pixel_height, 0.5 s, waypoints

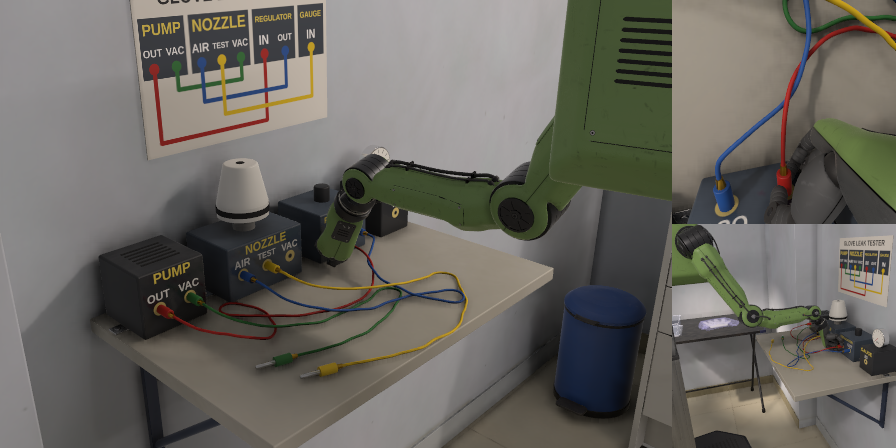R -10 529 1241, -24 36 90, -28 87 -42, 3, tips 22 34 107, 18 58 107, 7 45 62, -10 43 56. Base. Camera 570, 0 37 93, 100 1 0

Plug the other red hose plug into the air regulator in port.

R333238043500503504497t498523485i505479486m500500501r500500500 B500500500
